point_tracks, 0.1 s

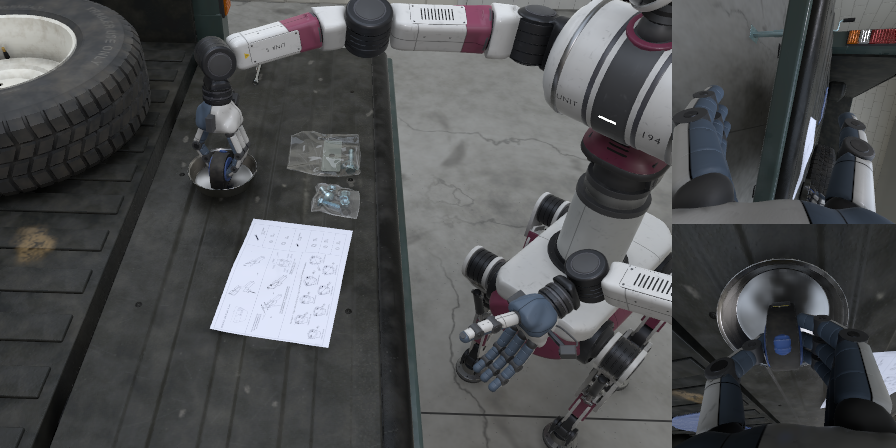R -247 -131 1351, -5 82 56, 98 14 -13, 27, tips 0 -23 145, 23 22 146, 0 22 146, -23 22 146. L 243 224 1059, -82 58 -5, -38 -60 -70, 126, tips 0 76 145, 23 -74 146, 0 -74 147, -23 -74 146. Camera 882, 2 -73 -68
0: (217.6, 111.1, 1.283)
1: (210.4, 161.1, 1.354)
2: (231.3, 163.9, 1.348)
3: (0.000, -0.023, 0.145)
4: (0.023, 0.022, 0.146)
5: (0.000, 0.022, 0.146)
6: (-0.023, 0.022, 0.146)
10: (535.0, 313.7, 1.064)
11: (468.2, 334.5, 1.007)
12: (487.5, 373.6, 1.110)
13: (0.000, 0.076, 0.145)
14: (0.023, -0.074, 0.146)
15: (0.000, -0.074, 0.147)
16: (-0.023, -0.074, 0.146)

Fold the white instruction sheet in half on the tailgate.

0: (217.8, 110.9, 1.284)
1: (213.9, 161.3, 1.354)
2: (228.2, 163.2, 1.350)
3: (0.000, -0.009, 0.140)
4: (0.023, 0.014, 0.144)
5: (0.000, 0.014, 0.144)
6: (-0.023, 0.014, 0.144)
10: (535.1, 313.7, 1.064)
11: (468.3, 334.4, 1.007)
12: (487.6, 373.5, 1.110)
14: (0.023, -0.075, 0.146)
16: (-0.023, -0.075, 0.146)
